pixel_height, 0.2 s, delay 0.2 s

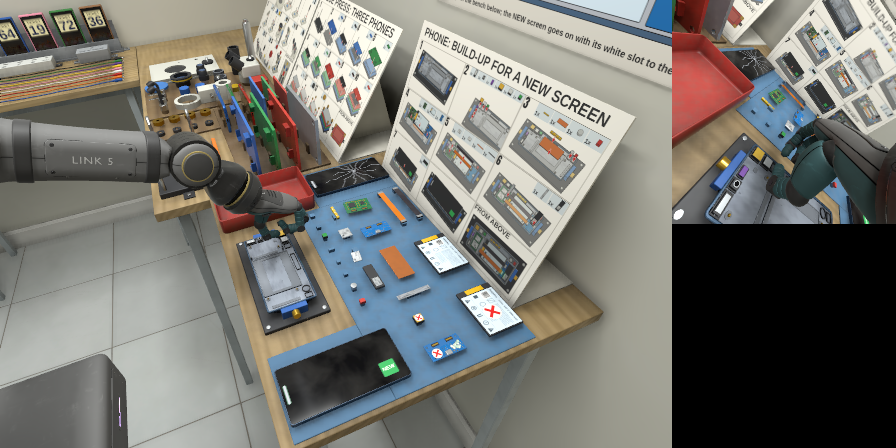R -110 470 502, -1 100 0, 95 1 32, 6, tips 15 26 90, 15 52 91, 5 36 62. Base. Camera 508, -3 66 75, 100 5 0

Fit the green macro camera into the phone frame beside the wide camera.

R298233035500501500499t500501500i500500500m500500499 B500500500
